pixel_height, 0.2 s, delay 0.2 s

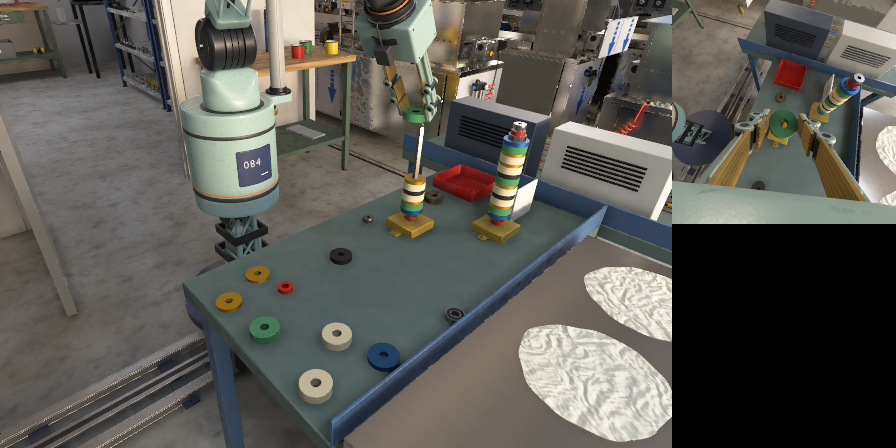R 181 277 962, 34 83 44, 79 0 -61, 54. Camera 609, 1 52 85, 100 -2 0

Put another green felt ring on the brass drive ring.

R422105324502501499492
